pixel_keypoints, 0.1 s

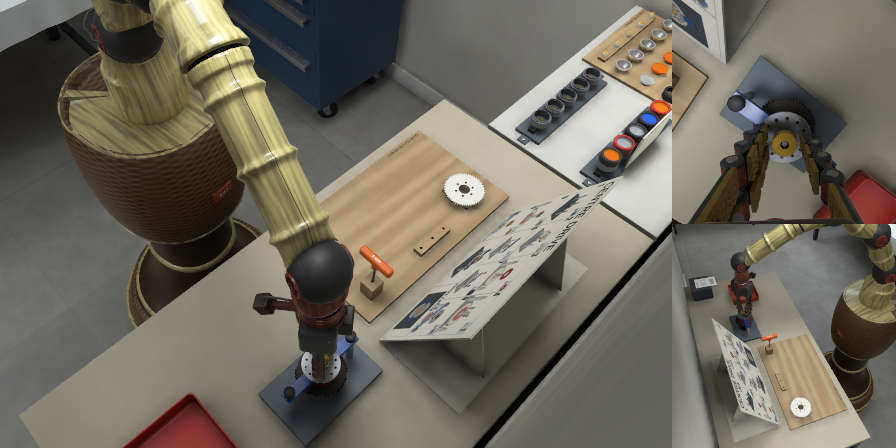R -24 214 953, -2 57 82, -10 82 -57, 36. Base. Camera 1039, 1 -56 -83

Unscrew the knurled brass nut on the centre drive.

R484650499495677497474716503
